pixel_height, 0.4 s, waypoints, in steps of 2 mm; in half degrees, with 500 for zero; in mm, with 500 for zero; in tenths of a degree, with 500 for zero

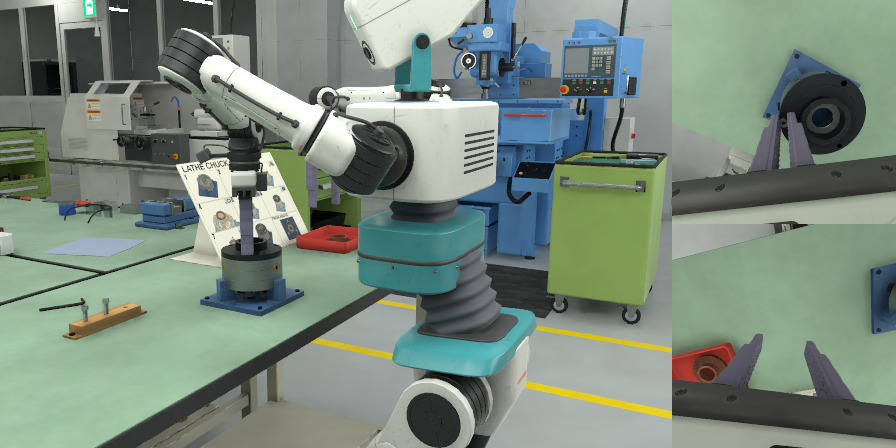R -31 277 1697, 0 100 0, -77 0 -64, 64. L -187 323 1370, 0 100 0, -8 0 100, 12. Base. Camera 1256, 0 20 98, 100 0 0

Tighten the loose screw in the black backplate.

R323200489500500500501 L247247466500599500488 B500500500
